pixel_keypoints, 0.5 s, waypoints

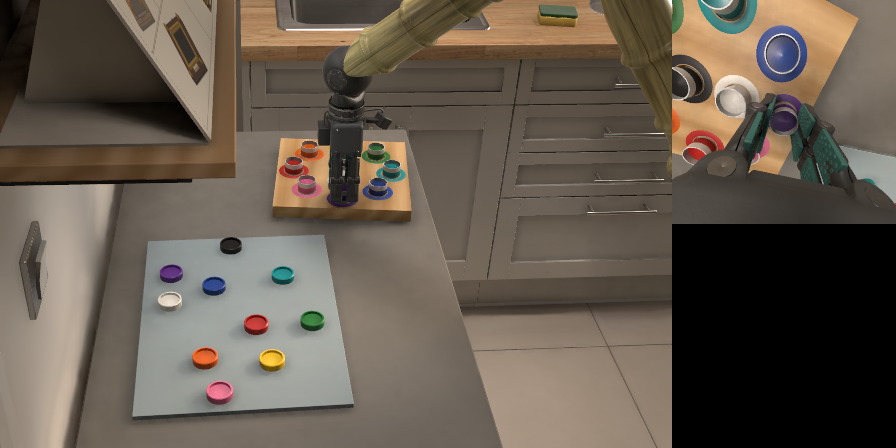R 14 -69 1734, -3 83 56, 7 56 -82, 31. Camera 1833, 3 -83 -56

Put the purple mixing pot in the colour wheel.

R509361502505432506507462498
